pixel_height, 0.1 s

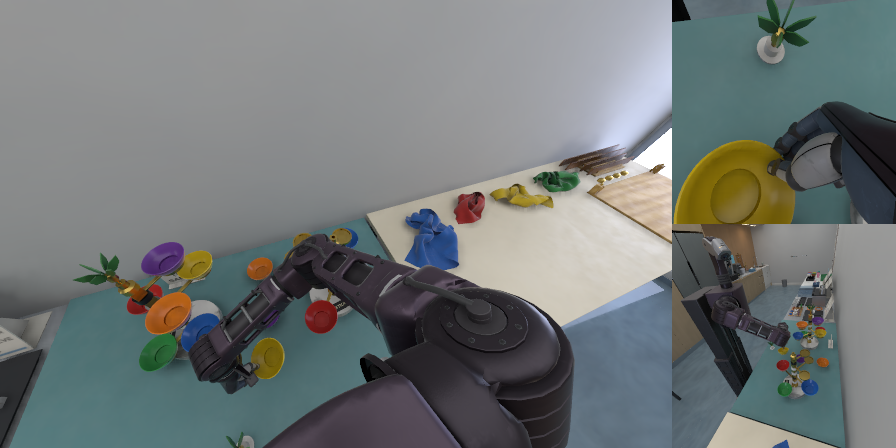R -209 676 94, 36 82 44, -53 57 -63, 0, tips 15 36 104, 19 47 105, 5 42 104, -8 34 48, -18 34 43. Base. Head -36 49. Camera 761, 0 76 65, 100 0 0

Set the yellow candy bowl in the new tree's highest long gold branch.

R250349140500503500500t500529483i497483491m498485490r499501499l500500500 E500500
